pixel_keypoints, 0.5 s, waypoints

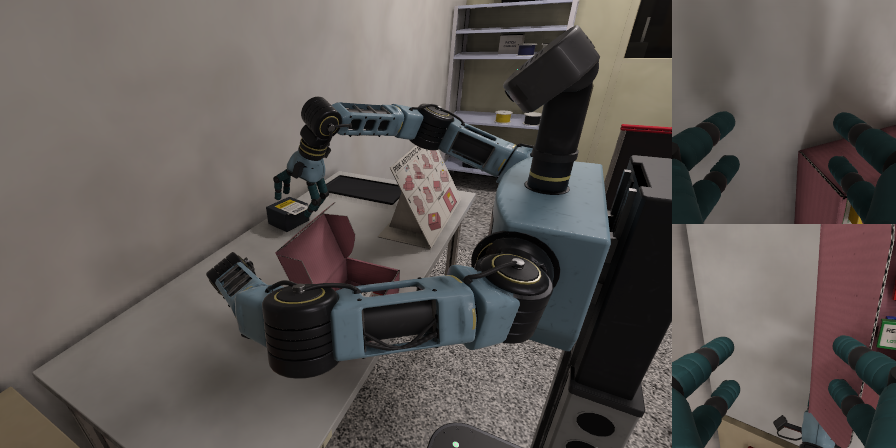R -94 -56 911, -29 74 60, 84 50 -21, 69, tips 18 -43 131, 19 42 131, -19 43 131, -19 -43 131. L -151 232 885, 23 61 76, 39 -77 50, 69, tips 19 43 131, 19 -43 131, -19 -43 131, -19 43 131. Base. Camera 1501, -5 -88 -48

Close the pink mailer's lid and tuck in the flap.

R476415508456470506484489500t500500500i500499500m500500500r500499500 L415610501444618503425673499t500499500i500501500m500500500r500500500 B500500500
